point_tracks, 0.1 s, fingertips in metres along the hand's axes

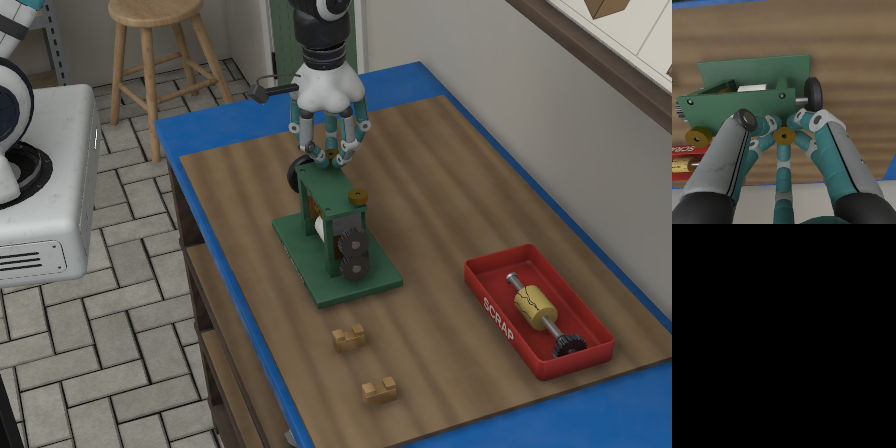R -7 -103 1579, 6 81 58, 62 -48 62, 22, tips 0 -19 146, 19 -6 146, 12 15 147, -11 15 146, -17 -6 146. Base. Camera 986, -6 -81 -58
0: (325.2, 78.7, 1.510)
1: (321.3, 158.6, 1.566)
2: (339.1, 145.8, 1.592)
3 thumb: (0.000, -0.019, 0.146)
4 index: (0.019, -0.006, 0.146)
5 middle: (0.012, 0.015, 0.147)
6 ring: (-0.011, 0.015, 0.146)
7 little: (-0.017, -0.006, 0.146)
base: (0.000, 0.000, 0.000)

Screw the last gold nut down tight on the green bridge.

0: (325.6, 77.8, 1.510)
1: (322.4, 153.6, 1.575)
2: (339.2, 148.5, 1.584)
3 thumb: (0.000, -0.007, 0.139)
4 index: (0.001, 0.000, 0.136)
5 middle: (-0.001, 0.001, 0.136)
6 ring: (0.000, 0.001, 0.137)
7 little: (0.001, 0.000, 0.135)
